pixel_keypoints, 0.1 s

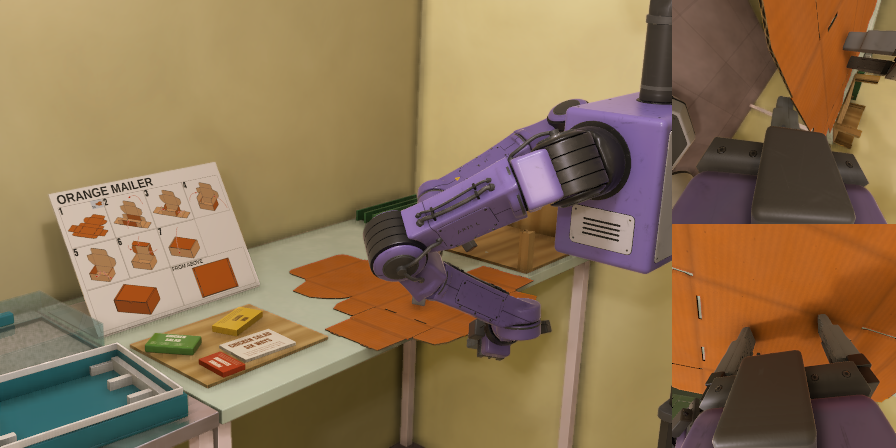R 193 148 2008, -10 95 31, 28 -27 92, 92. L 281 240 1834, -23 33 91, 10 -93 36, 0. Base. Camera 1554, 1 -96 -29

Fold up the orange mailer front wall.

R593530501581619500591591503 L659622497637640497636654496 B500500500
